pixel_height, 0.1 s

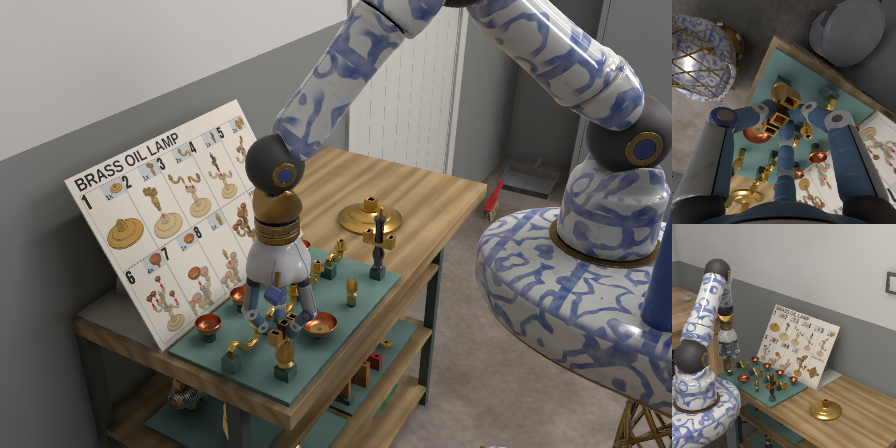R -71 608 774, 0 100 0, -87 0 50, 12, tips 0 -18 147, 9 8 144, -8 8 144. Base. Camera 712, 1 49 87, 100 -1 0

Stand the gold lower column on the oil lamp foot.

R280324104500500500488t500520489i485487489m515486488 B500500500
